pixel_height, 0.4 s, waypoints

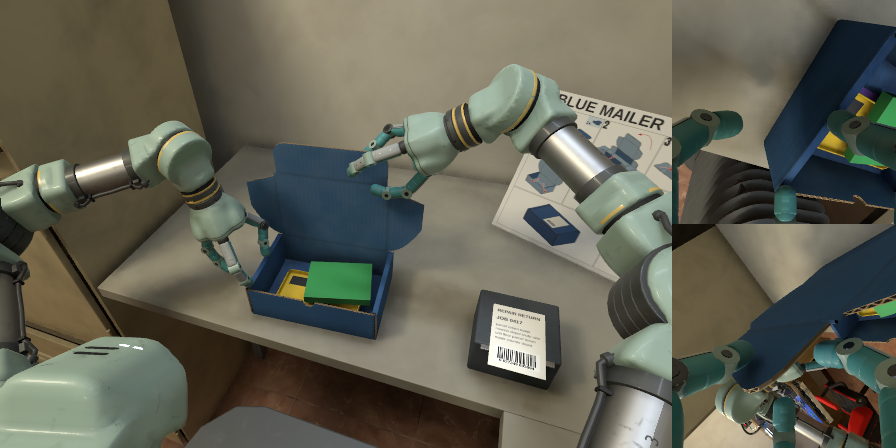R 33 363 562, -78 56 27, -8 34 -94, 50, tips 0 -33 147, 29 17 147, -28 16 147. L -191 537 534, 26 96 -7, 71 -14 69, 70, tips 0 43 146, 36 -21 146, -39 -21 145. Base. Camera 615, -3 64 77, 100 5 0

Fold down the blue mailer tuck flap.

R365173242533486488501t500500500i500500500m500500500 L246270062500500504499t500500501i500500500m502500502 B500500500
